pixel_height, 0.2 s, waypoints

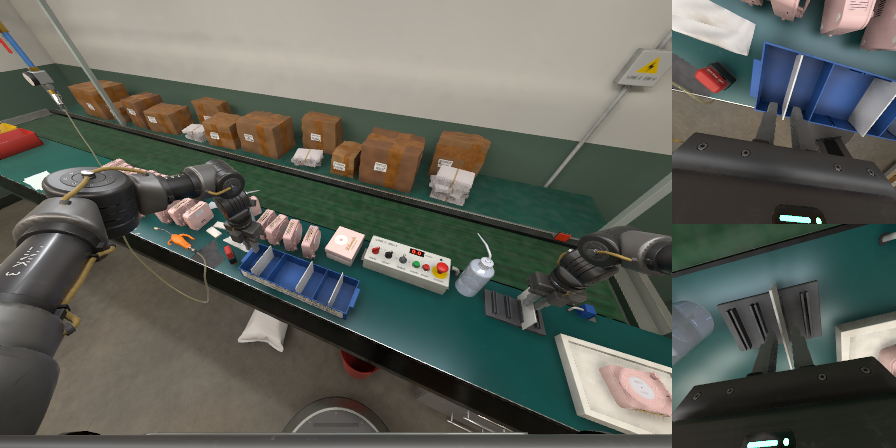R 608 668 305, 0 100 0, 92 0 -38, 20. L -289 611 480, 0 100 1, 93 0 -38, 20. Base. Head 0 46. Camera 746, 0 72 70, 100 0 0

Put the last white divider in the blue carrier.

R529305065500500500500 L251247135 B500500500
